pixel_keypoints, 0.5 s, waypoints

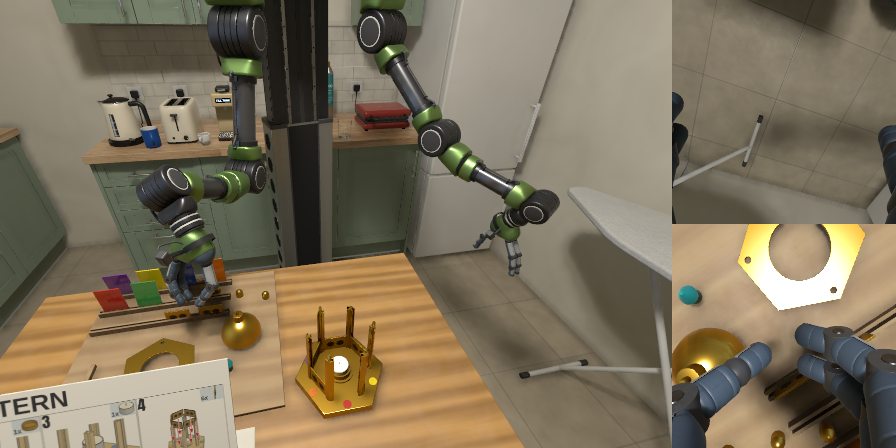R -305 157 675, -14 96 25, -96 -19 21, 16, tips 0 -17 145, 12 16 147, -12 16 147. L 514 107 1031, -1 84 54, -45 -49 75, 126, tips 0 75 145, 12 -74 147, -12 -74 147. Base. Camera 1484, 1 -84 -54

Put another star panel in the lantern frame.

R321554502337622547338600580t500500500i500499500m500499500 L667501500 B500500500
